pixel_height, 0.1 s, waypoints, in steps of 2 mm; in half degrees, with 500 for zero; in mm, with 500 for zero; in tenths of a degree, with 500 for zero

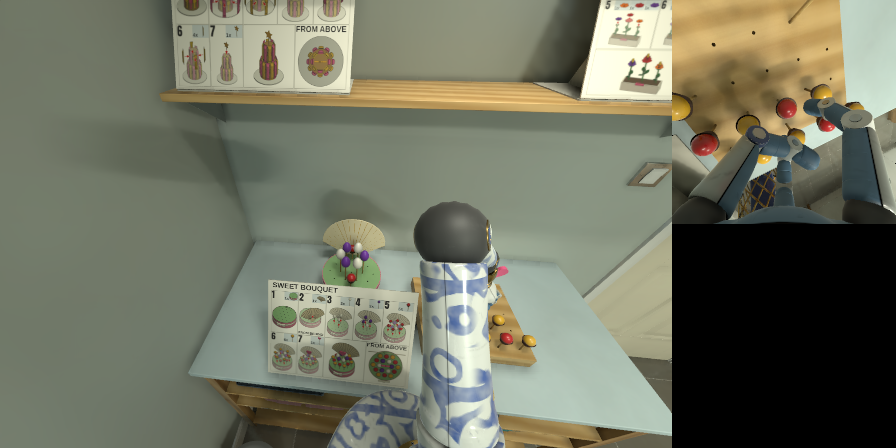R 435 676 411, 33 94 6, 58 -16 -80, 48, tips 0 28 103, 30 17 146, -29 17 147. Base. Camera 1629, 0 64 77, 100 0 0

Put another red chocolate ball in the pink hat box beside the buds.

R475309466499500500501t500501500i500500500m500500500 B500500500
